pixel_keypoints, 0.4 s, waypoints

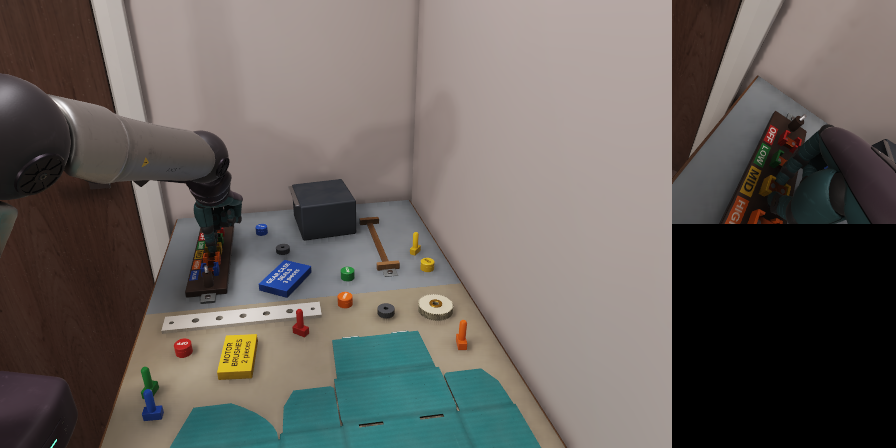R -226 35 941, -2 89 45, -8 -45 89, 1, tips 16 35 124, 16 58 125, 7 44 65, -10 42 58, -22 41 52. Base. Camera 483, -3 -89 -45

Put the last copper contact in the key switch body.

R373443504378535507378529501t502508498i501493498m500500500r500499501l500500500 B500500500
